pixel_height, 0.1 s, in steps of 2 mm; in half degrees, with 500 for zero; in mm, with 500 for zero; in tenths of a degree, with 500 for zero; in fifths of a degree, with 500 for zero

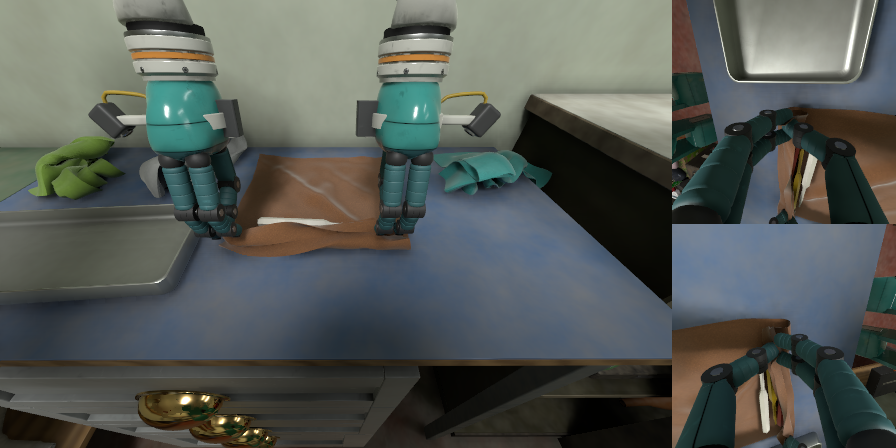R 65 194 206, 0 97 -24, 1 -24 -97, 0, tips 0 -14 143, 12 -3 144, -12 -3 144. L -130 192 199, 0 98 -22, 0 22 98, 0, tips 0 7 144, 12 1 146, -12 3 143. Base. Head 0 43. Camera 1049, 0 68 73, 100 0 0

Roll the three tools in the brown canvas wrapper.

R391226427500500500500t500520490i500485491m500485491 L222227428500500500500t500478486i500518489m500513492
